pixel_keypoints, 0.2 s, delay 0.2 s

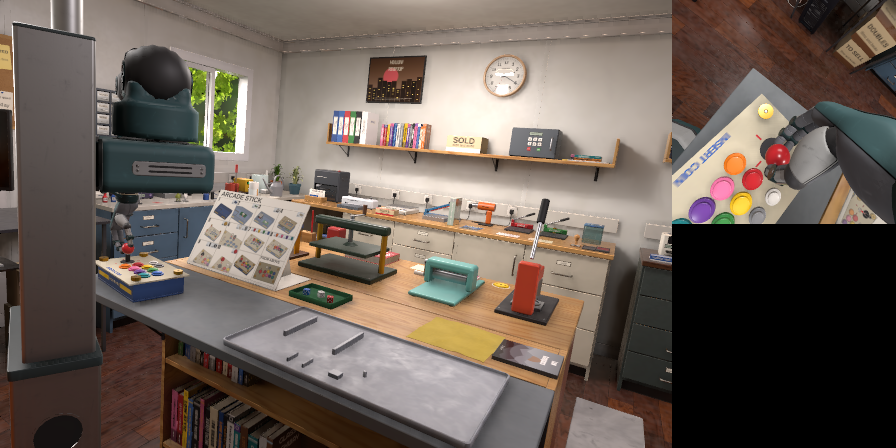R -634 69 1344, 39 89 -24, -67 45 59, 27, tips 15 24 124, 23 65 125, 6 66 125. Base. Camera 452, 9 -98 -16

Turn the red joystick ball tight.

R305481521292529501296536502t501510498i499494499m499493497 B500500500
